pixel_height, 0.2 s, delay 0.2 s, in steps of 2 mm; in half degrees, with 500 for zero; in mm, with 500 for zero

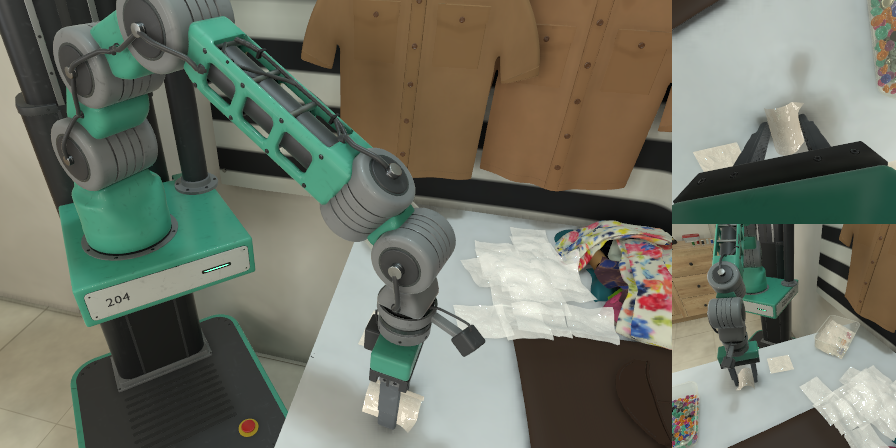R 88 559 401, 0 100 0, -39 0 -92, 50. Camera 1291, 1 55 83, 100 -1 0

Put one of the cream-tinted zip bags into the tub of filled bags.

R393400365500500500473
